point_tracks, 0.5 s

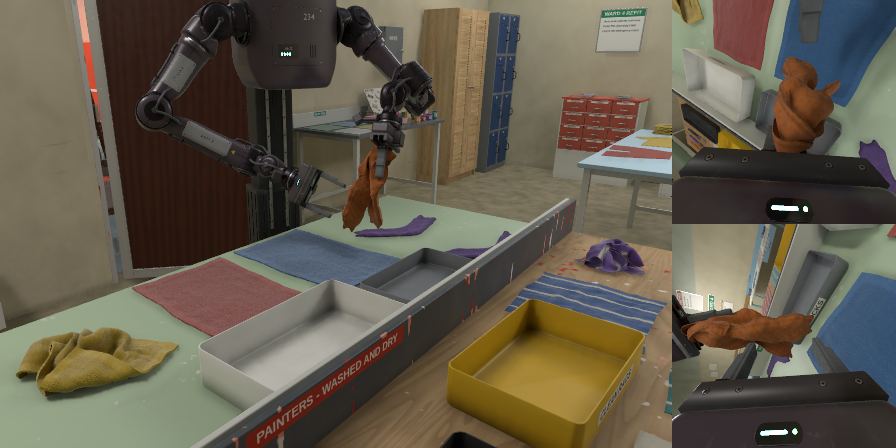R -6 -66 1393, 85 44 -31, -44 90 7, 80. L 116 -129 1325, -16 98 -12, 41 17 90, 8. Base. Camera 562, 0 -95 -31
0: (296.7, 180.5, 1.430)
1: (341.0, 182.1, 1.390)
2: (324.9, 215.2, 1.396)
10: (386.8, 128.5, 1.339)
11: (381.5, 174.4, 1.337)
12: (377.9, 171.6, 1.312)
base: (0.000, 0.000, 0.000)

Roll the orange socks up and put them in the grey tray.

0: (297.1, 179.5, 1.429)
1: (342.8, 184.6, 1.407)
2: (322.9, 213.4, 1.379)
10: (387.1, 122.2, 1.336)
11: (381.8, 167.8, 1.330)
12: (378.6, 164.9, 1.307)
